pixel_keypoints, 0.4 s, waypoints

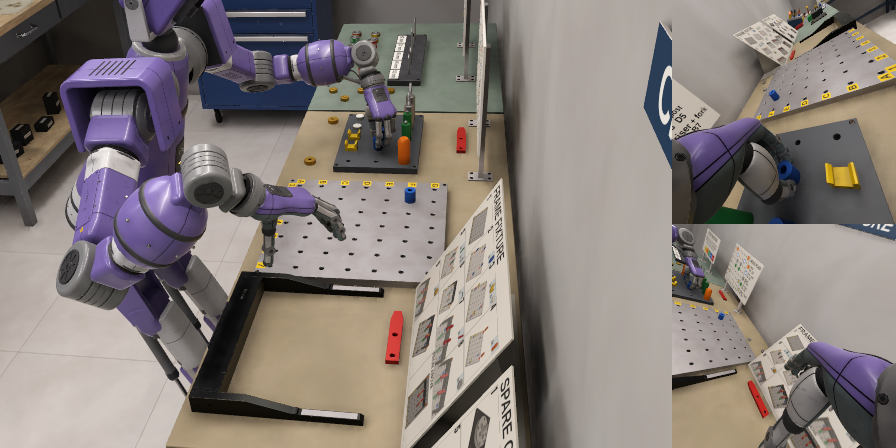R -56 31 1193, 21 77 60, 87 -42 24, 96, tips 15 -12 123, 21 106 124, 4 106 125, -13 107 122. L 112 -218 1943, 6 83 55, -37 -50 79, 18, tips 15 -29 124, 24 -63 126, 6 -61 125, -10 -41 61. Base. Camera 924, -6 -83 -55

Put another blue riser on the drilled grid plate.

R445438500t500500500i500500500m500500500r500500500 L537295487536357484540363490t501487496i499508498m500506497r500499496 B500500500
